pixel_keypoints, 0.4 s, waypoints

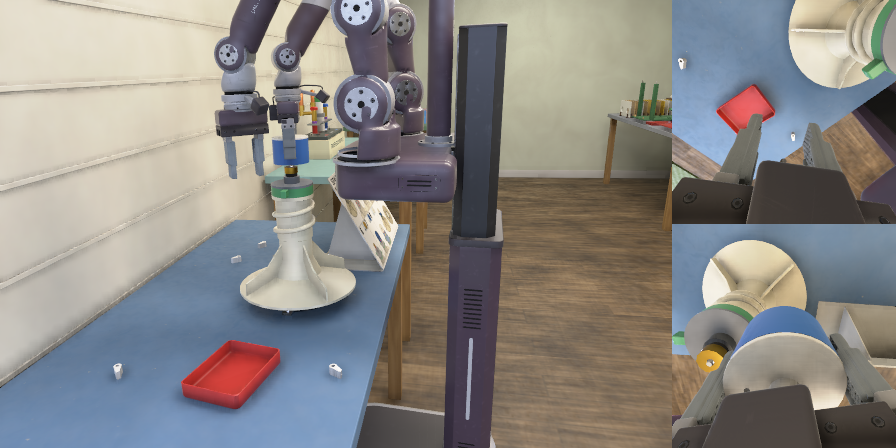R -113 -181 1261, 3 96 28, -4 -28 96, 90. L -183 -108 1027, 4 96 28, 91 -15 38, 44. Base. Camera 548, -4 -96 -29

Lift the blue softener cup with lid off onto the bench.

R454358587452430595461419579 L416325534436413515406413549 B500500500
